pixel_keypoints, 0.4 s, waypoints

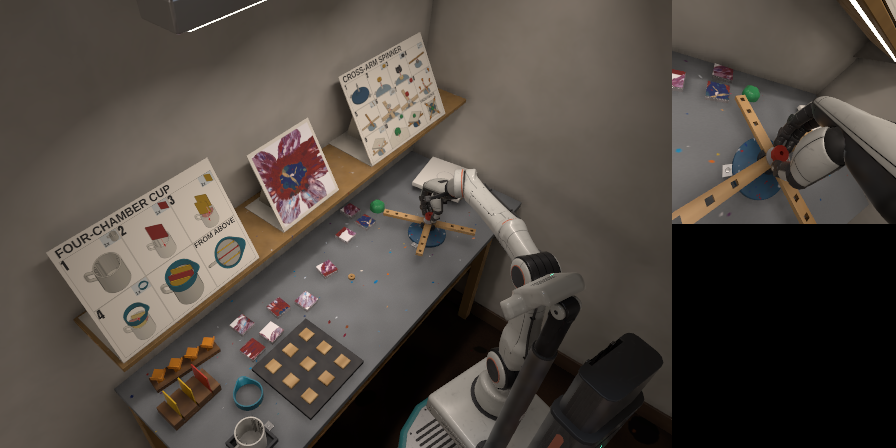R 339 -34 1898, -2 70 71, -26 -69 67, 22, tips 20 43 176, 34 87 177, 9 86 178, -15 61 79, -31 59 72. Base. Camera 2202, 0 -71 -70

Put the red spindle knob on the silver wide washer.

R598447500594488503592481498t503524492i497488496m500489496r500500500l501499501 B500500500
